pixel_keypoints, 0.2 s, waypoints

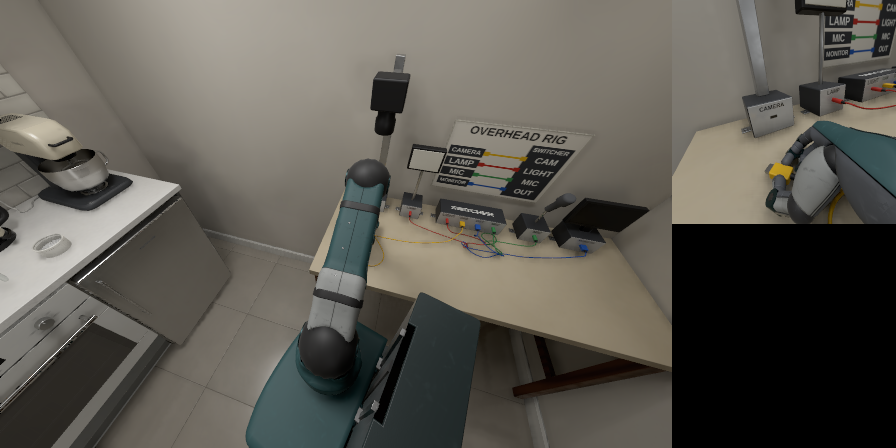R 125 -2 1053, -36 0 93, 87 -36 33, 7, tips 18 30 107, 18 60 109, 7 44 66. Base. Head -59 47. Camera 1629, 0 -69 -73

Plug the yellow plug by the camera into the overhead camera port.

R541493470526494475529493471t502519489i505480486m500500498 B500500500
